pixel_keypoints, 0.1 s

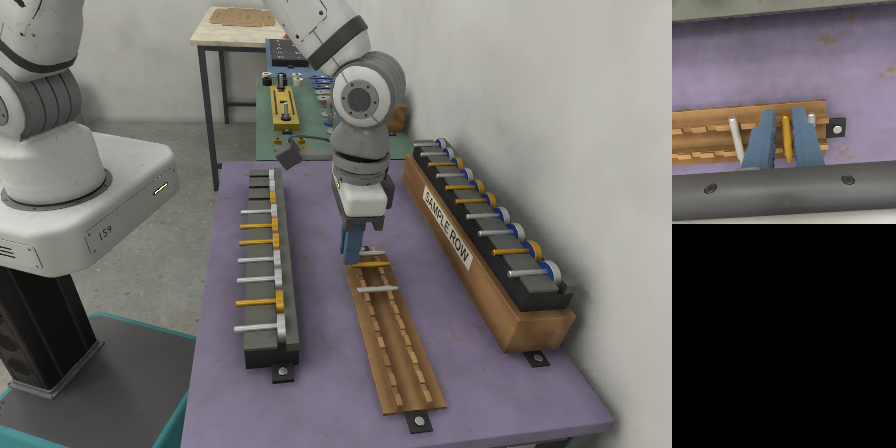R 19 37 577, -8 82 57, -16 -57 80, 14. Camera 404, 7 -82 -57

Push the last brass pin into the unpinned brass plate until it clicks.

R520441518514562517510539516
